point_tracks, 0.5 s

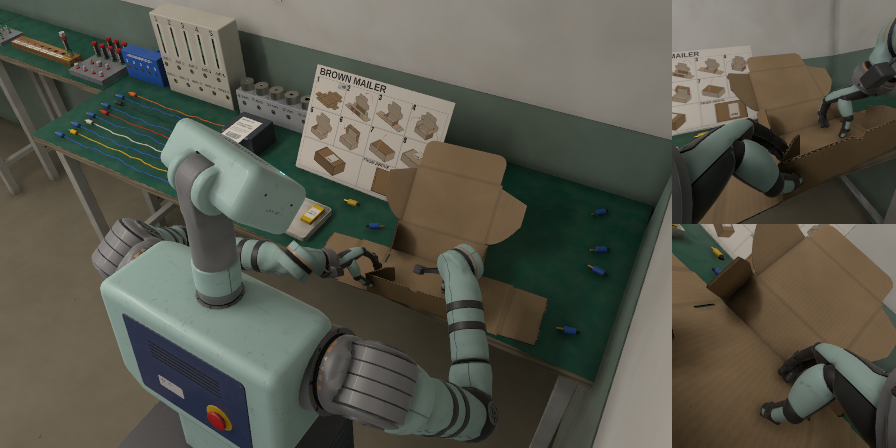R 260 132 1312, -6 67 74, 36 -68 64, 39, tips 13 13 105, 18 66 105, 3 64 105. L 88 120 1280, 66 65 37, -43 73 -52, 26, tips 12 -21 104, 17 -58 105, 4 -61 105. Base. Camera 1037, -5 -72 -70
0: (457.4, 246.9, 1.223)
1: (442.9, 289.0, 1.293)
2: (448.9, 270.2, 1.331)
3: (0.013, 0.013, 0.105)
4: (0.018, 0.066, 0.105)
5: (0.003, 0.064, 0.105)
10: (338.8, 242.1, 1.236)
11: (369.4, 283.6, 1.268)
12: (377.3, 267.9, 1.292)
13: (0.012, -0.021, 0.104)
14: (0.017, -0.058, 0.105)
15: (0.004, -0.061, 0.105)
base: (0.000, 0.000, 0.000)

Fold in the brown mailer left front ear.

0: (457.2, 250.2, 1.231)
1: (441.9, 293.0, 1.298)
2: (448.3, 272.9, 1.340)
3: (0.013, 0.012, 0.105)
4: (0.018, 0.065, 0.105)
5: (0.003, 0.073, 0.108)
10: (337.9, 248.6, 1.245)
11: (376.2, 283.6, 1.268)
12: (379.6, 276.7, 1.278)
13: (0.015, -0.041, 0.099)
14: (0.017, -0.042, 0.100)
15: (0.004, -0.051, 0.103)
